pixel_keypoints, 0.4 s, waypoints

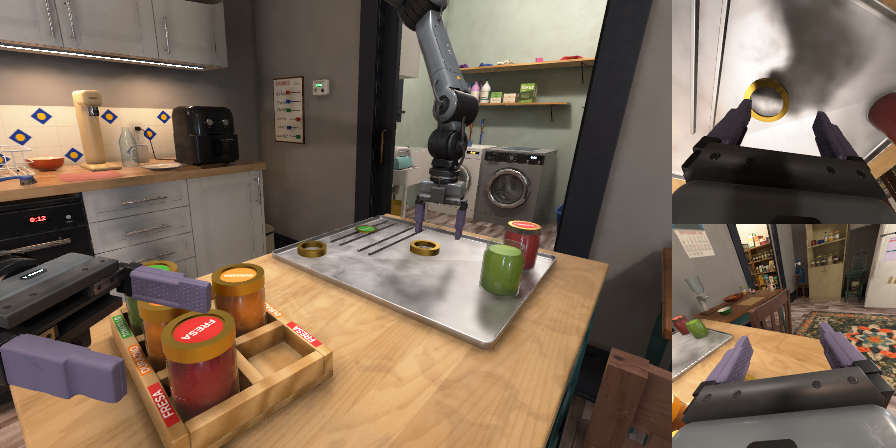R -136 81 265, 98 16 -14, -18 29 -94, 94. L 253 15 853, -1 95 30, 86 17 -48, 86. Base. Camera 330, 1 -95 -30

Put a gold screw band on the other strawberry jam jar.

R191610500 L593444518610516536568511500 B500500500
